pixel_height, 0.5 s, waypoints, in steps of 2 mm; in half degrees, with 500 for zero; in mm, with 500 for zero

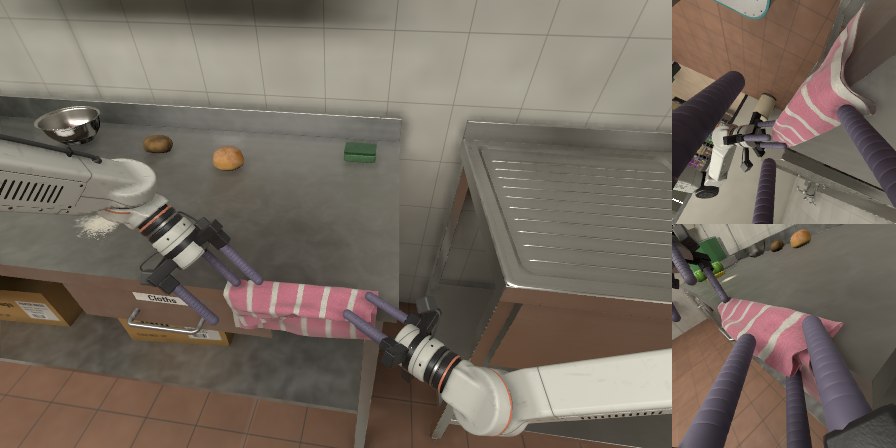R 44 541 379, -71 13 70, 59 -43 68, 53. L -181 498 391, 61 76 -23, -27 47 84, 99. Camera 1417, 0 65 76, 100 0 0

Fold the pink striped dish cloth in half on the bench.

R356318432514500486510 L234294458500500499501
